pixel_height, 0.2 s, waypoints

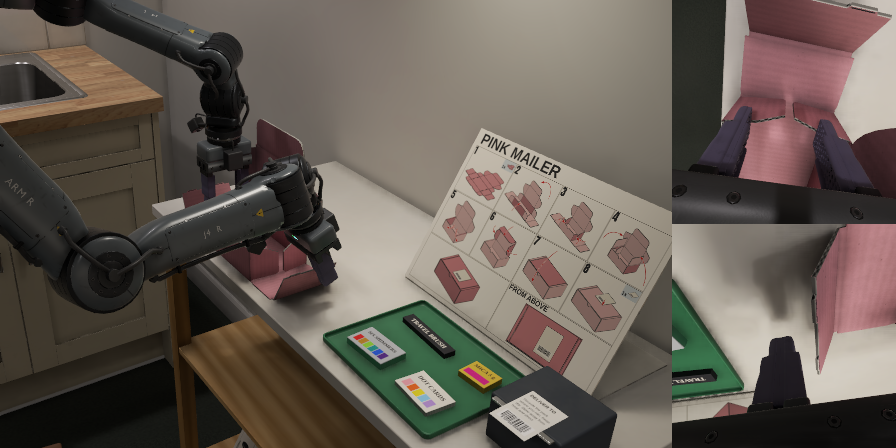R 5 668 1114, 31 93 21, -57 0 82, 0. L -198 652 1369, -1 100 0, 82 1 58, 59. Base. Camera 726, 1 46 89, 100 -3 0

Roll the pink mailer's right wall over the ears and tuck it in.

R323291025500500500501 L221206060501501500501 B500500500
